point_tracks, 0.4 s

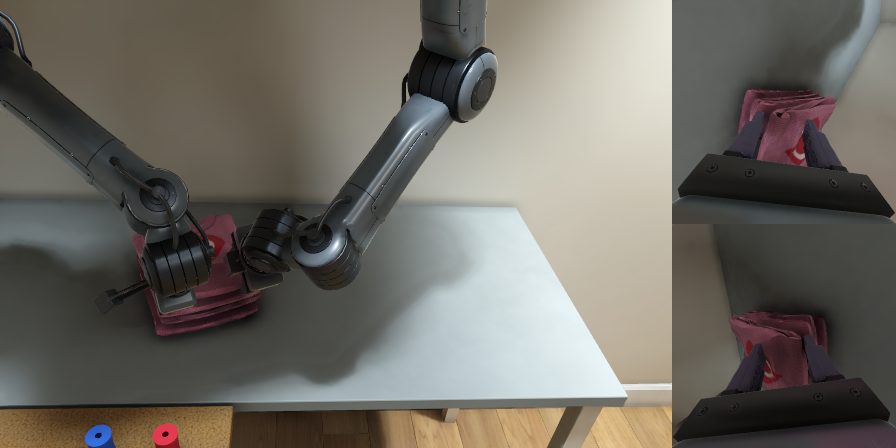R -151 74 913, -34 25 91, 29 94 -15, 55. L -268 99 865, -35 25 90, -29 -95 15, 55. Base. Camera 1476, 6 -82 -57
0: (259.5, 253.4, 0.804)
1: (237.5, 246.3, 0.918)
2: (249.7, 289.6, 0.907)
10: (170.2, 273.8, 0.757)
11: (158.5, 263.5, 0.871)
12: (170.3, 309.6, 0.860)
base: (0.000, 0.000, 0.000)

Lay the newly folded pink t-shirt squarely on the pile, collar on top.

0: (261.8, 252.8, 0.792)
1: (240.0, 250.1, 0.907)
2: (252.8, 293.6, 0.892)
10: (171.4, 273.3, 0.745)
11: (160.2, 267.7, 0.860)
12: (172.3, 314.1, 0.845)
